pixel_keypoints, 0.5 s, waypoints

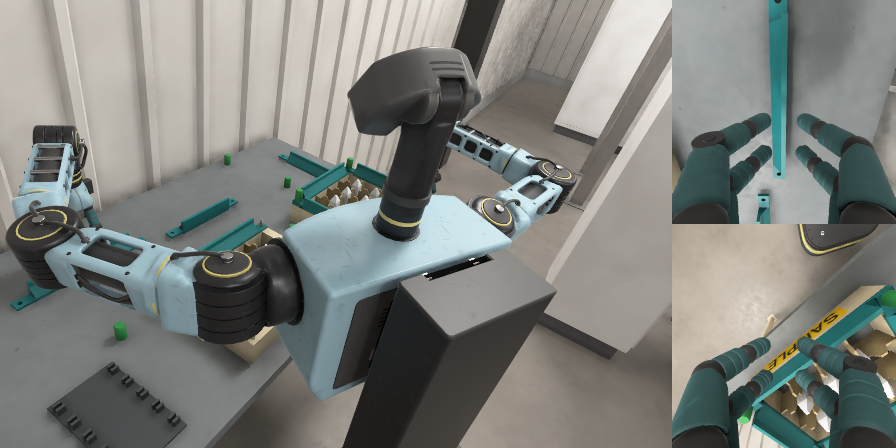R 212 -73 1225, -17 80 57, -95 3 -32, 24, tips 19 -20 131, 19 20 131, -19 19 131, -19 -19 131. L -563 24 951, -17 80 57, -83 -43 35, 23, tips 19 20 131, 19 -20 131, -19 -20 131, -19 20 132. Base. Camera 760, 17 -80 -57

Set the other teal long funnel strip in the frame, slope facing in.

R586404500582460501566460499t500500500i500500500m500501500r500499500 L237480537242541532252550537t500494500i500505500m500507500r500493500 B500500500
